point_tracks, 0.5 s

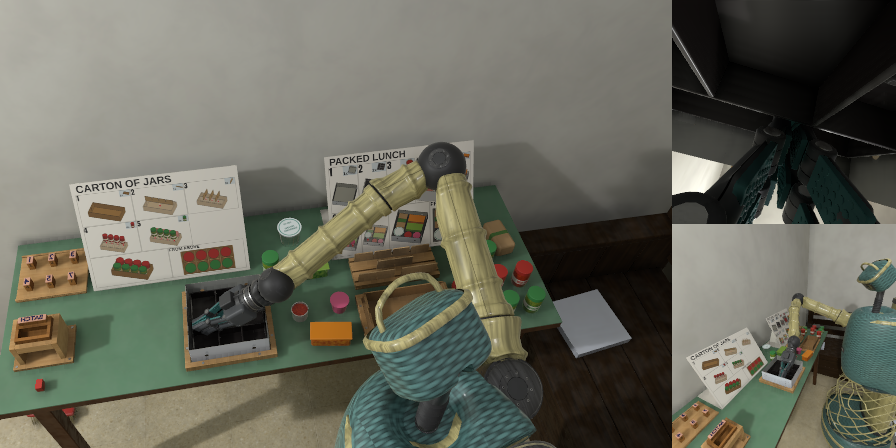R -331 255 1557, -82 48 32, 19 75 -63, 2. Camera 2204, 3 -64 -77
0: (239.7, 303.8, 1.518)
1: (202.8, 320.8, 1.564)
2: (203.3, 328.3, 1.551)

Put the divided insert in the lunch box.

0: (239.9, 306.3, 1.526)
1: (203.2, 323.5, 1.571)
2: (203.7, 330.3, 1.559)
